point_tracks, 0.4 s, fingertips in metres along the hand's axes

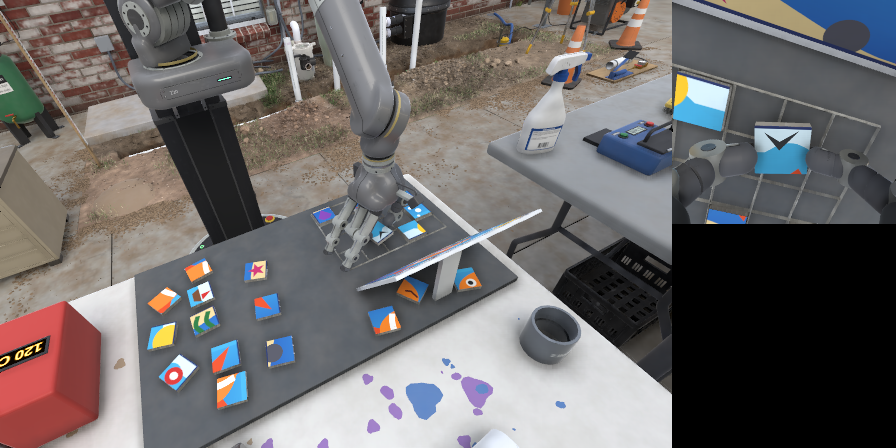R 92 16 757, 7 72 69, -76 49 -43, 39, tips 0 -34 158, 30 119 162, 0 28 161, -30 115 164. Base. Camera 590, -8 -72 -69
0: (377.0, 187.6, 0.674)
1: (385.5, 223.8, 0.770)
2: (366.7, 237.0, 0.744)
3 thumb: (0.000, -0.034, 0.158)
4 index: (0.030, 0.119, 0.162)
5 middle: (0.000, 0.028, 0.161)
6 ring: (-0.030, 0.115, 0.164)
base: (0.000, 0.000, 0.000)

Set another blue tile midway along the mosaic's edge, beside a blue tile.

0: (393.4, 189.5, 0.684)
1: (399.8, 227.8, 0.773)
2: (383.3, 235.2, 0.760)
3 thumb: (0.000, -0.032, 0.157)
5 middle: (0.000, 0.025, 0.160)
